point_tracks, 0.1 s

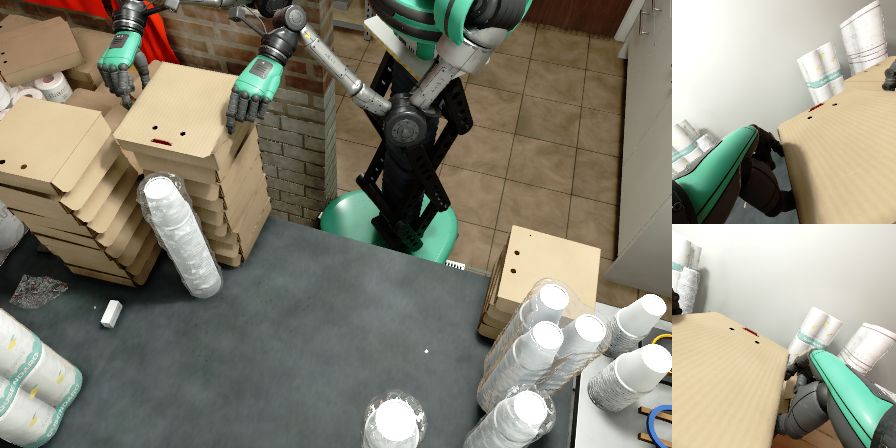R -412 -258 1100, 13 85 51, -27 52 -81, 33, tips 14 14 124, 15 80 126, 6 44 74, -10 40 66, -21 39 59. L -197 -208 1064, -32 74 59, 28 -53 80, 33, tips 15 -14 124, 15 -80 126, 6 -44 74, -10 -40 66, -22 -39 60. Base. Camera 1192, -2 -55 -83
0: (118.9, 41.1, 1.039)
1: (145.3, 95.9, 1.121)
2: (131.0, 104.3, 1.078)
3: (0.014, 0.014, 0.124)
4: (0.015, 0.080, 0.126)
5: (0.006, 0.044, 0.074)
6: (-0.010, 0.040, 0.066)
7: (-0.021, 0.039, 0.059)
10: (251.3, 66.2, 0.992)
11: (243.3, 115.6, 1.085)
12: (232.2, 125.3, 1.042)
13: (0.015, -0.014, 0.124)
14: (0.015, -0.080, 0.126)
15: (0.006, -0.044, 0.074)
16: (-0.010, -0.040, 0.066)
17: (-0.022, -0.039, 0.060)
base: (0.000, 0.000, 0.000)

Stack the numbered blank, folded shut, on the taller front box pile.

0: (120.1, 41.9, 1.040)
1: (146.5, 96.6, 1.122)
2: (132.2, 105.0, 1.080)
3: (0.020, 0.014, 0.125)
4: (0.015, 0.079, 0.126)
5: (0.006, 0.043, 0.075)
7: (-0.021, 0.040, 0.059)
10: (251.2, 66.3, 0.993)
11: (242.9, 115.6, 1.086)
12: (232.0, 125.0, 1.044)
13: (0.021, -0.015, 0.125)
17: (-0.021, -0.039, 0.060)
